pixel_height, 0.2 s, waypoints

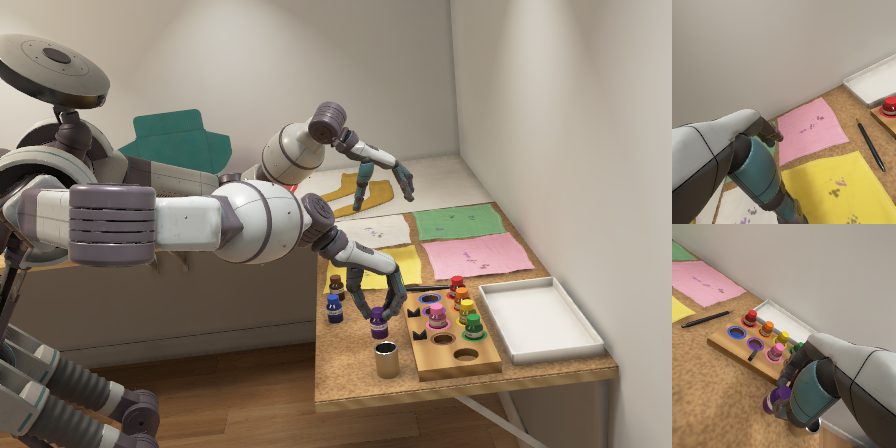R 4 660 1262, 0 100 1, 100 0 2, 18, tips 21 35 153, 30 74 155, 6 73 154. L 52 572 1698, 0 100 0, -97 0 -23, 119, tips 22 14 152, 30 -130 154, 6 -130 154. Base. Camera 759, -4 34 94, 99 13 0

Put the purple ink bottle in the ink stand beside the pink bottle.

R379292133500500500485t501512497i499493498m500497499 L382199187500500500500
